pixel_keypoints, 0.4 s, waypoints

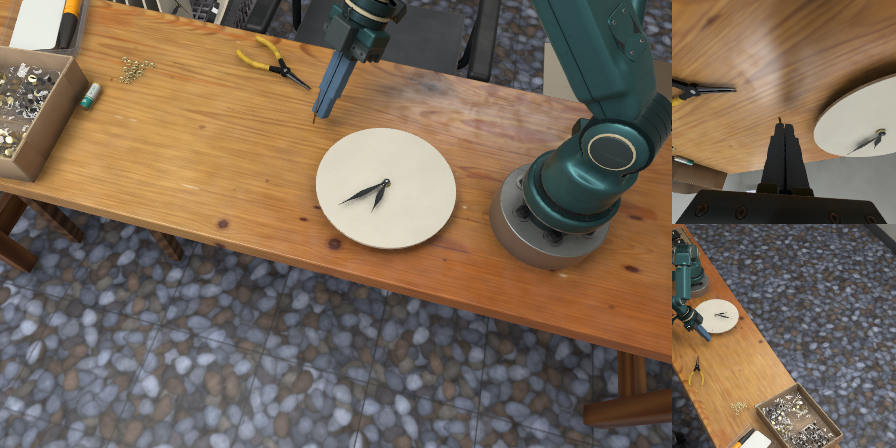R -20 -173 682, -40 69 60, 67 67 -32, 0. Camera 1293, 4 -46 -89

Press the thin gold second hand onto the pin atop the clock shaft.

R543229550494332508500341505
